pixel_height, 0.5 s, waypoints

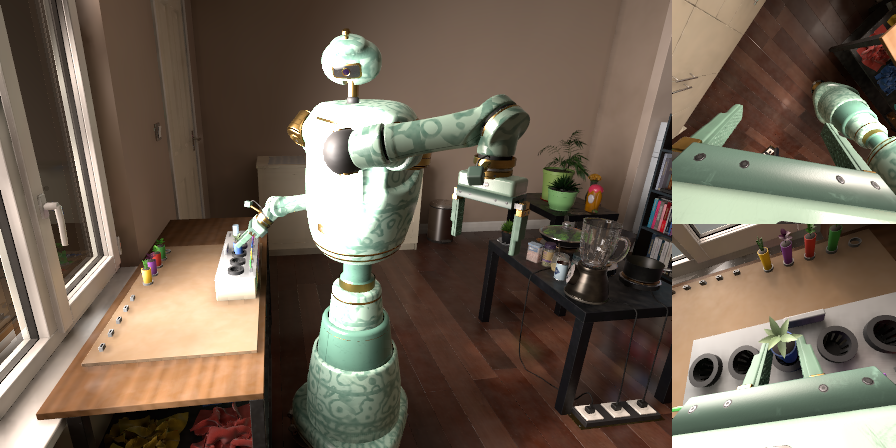R -368 618 1510, -72 68 -12, -14 2 99, 33. L 278 280 719, 1 100 0, -62 0 78, 110. Base. Camera 772, 0 33 94, 100 -1 0

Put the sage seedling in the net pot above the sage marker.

R239247131500500500533 L483237492 B500500500
